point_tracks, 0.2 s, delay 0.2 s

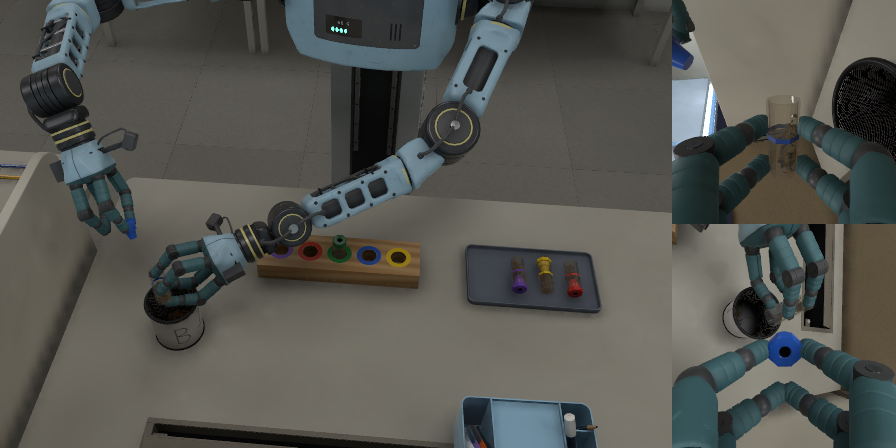R -345 1 1083, 35 91 24, -3 27 -96, 18, tips 18 -16 130, 19 18 131, -19 5 125, -19 -4 125. L -271 99 1099, -89 45 -10, 22 61 76, 17, tips 18 16 129, 19 -17 131, -19 -17 130, -19 16 130. Base. Camera 1052, 0 -66 -75
0: (81.0, 152.5, 1.054)
1: (118.5, 220.6, 1.101)
2: (110.3, 227.2, 1.065)
3: (0.018, -0.016, 0.130)
4: (0.019, 0.018, 0.131)
5: (-0.019, 0.005, 0.125)
6: (-0.019, -0.004, 0.125)
10: (232.6, 250.9, 1.111)
11: (169.3, 291.6, 1.113)
12: (159.7, 279.1, 1.085)
13: (0.018, 0.016, 0.129)
14: (0.019, -0.017, 0.131)
15: (-0.019, -0.017, 0.130)
16: (-0.019, 0.016, 0.130)
base: (0.000, 0.000, 0.000)

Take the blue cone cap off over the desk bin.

0: (85.0, 140.4, 1.063)
1: (115.9, 210.8, 1.106)
2: (107.7, 215.5, 1.086)
3: (0.019, 0.018, 0.108)
4: (0.019, -0.030, 0.091)
5: (-0.019, -0.028, 0.097)
6: (-0.019, 0.028, 0.097)
10: (232.5, 250.8, 1.111)
11: (167.5, 291.4, 1.098)
12: (161.5, 279.0, 1.101)
13: (0.018, -0.017, 0.108)
14: (0.019, 0.030, 0.092)
15: (-0.019, 0.029, 0.093)
16: (-0.019, -0.030, 0.092)
